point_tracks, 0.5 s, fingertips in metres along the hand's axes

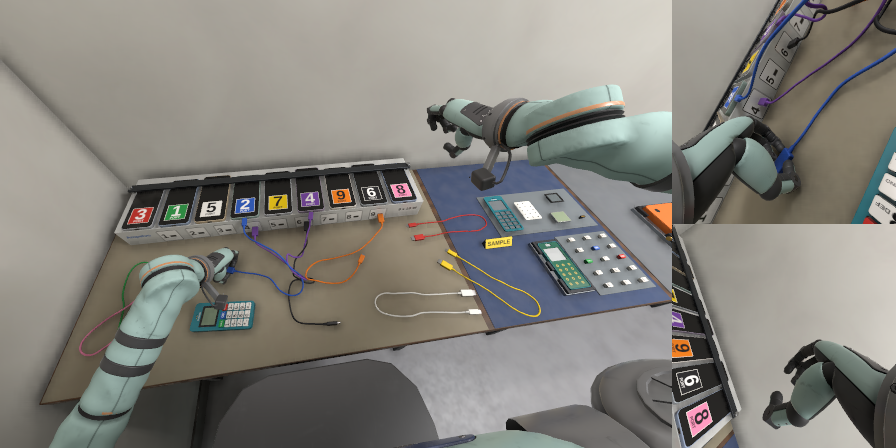R 189 -156 440, -1 11 99, -51 -85 9, 17, tips 14 19 90, 14 61 92, 5 36 63. L -267 121 605, -12 55 83, -24 79 -56, 5, tips 14 -27 90, 15 -54 91, 5 -36 62. Base. Head -9 46. Camera 1329, 2 -58 -82
0: (477.5, 96.0, 0.321)
1: (443.7, 146.2, 0.439)
2: (432.5, 129.5, 0.442)
3 thumb: (0.014, 0.019, 0.090)
4 index: (0.014, 0.061, 0.092)
5 middle: (0.005, 0.036, 0.063)
10: (215.7, 249.0, 0.505)
11: (226.8, 275.4, 0.598)
12: (231.7, 266.3, 0.612)
13 thumb: (0.014, -0.027, 0.090)
14 index: (0.015, -0.054, 0.091)
15 middle: (0.005, -0.036, 0.062)
base: (0.000, 0.000, 0.000)
head: (-0.149, 0.798)

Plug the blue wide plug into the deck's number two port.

0: (469.5, 99.6, 0.322)
1: (438.4, 148.5, 0.440)
2: (426.7, 132.2, 0.443)
3 thumb: (0.014, 0.018, 0.090)
4 index: (0.013, 0.061, 0.091)
10: (215.5, 249.3, 0.506)
11: (227.0, 274.9, 0.599)
12: (230.9, 267.7, 0.610)
13 thumb: (0.015, -0.032, 0.087)
14 index: (0.016, -0.047, 0.088)
15 middle: (0.005, -0.036, 0.058)
